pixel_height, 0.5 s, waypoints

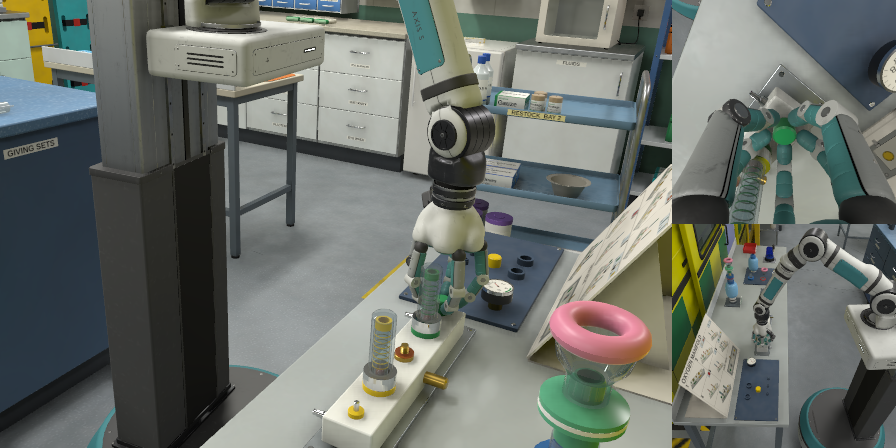R 174 457 853, 0 100 0, 71 0 -70, 29, tips 0 -21 145, 20 -7 145, 13 19 146, -13 20 146, -21 -8 145. Base. Camera 515, 2 38 93, 100 -4 0

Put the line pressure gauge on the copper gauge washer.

R472262099491520487529t500483501i516495502m510511501r491511501l485496501 B500500500
